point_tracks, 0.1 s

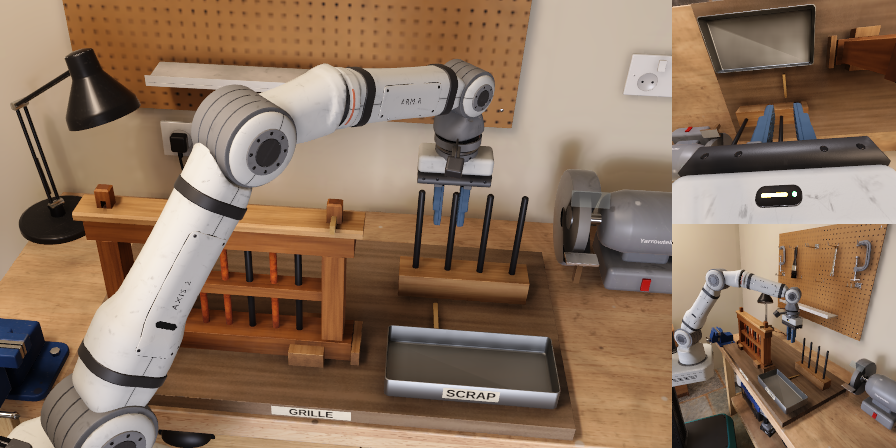R 180 -12 1244, -1 81 58, -100 -6 7, 25. Camera 1001, 1 -81 -58
0: (455.4, 150.4, 1.174)
1: (462.1, 216.4, 1.242)
2: (433.7, 214.7, 1.245)

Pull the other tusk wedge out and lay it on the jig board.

0: (447.8, 123.6, 1.139)
1: (455.1, 193.1, 1.207)
2: (425.9, 191.3, 1.211)
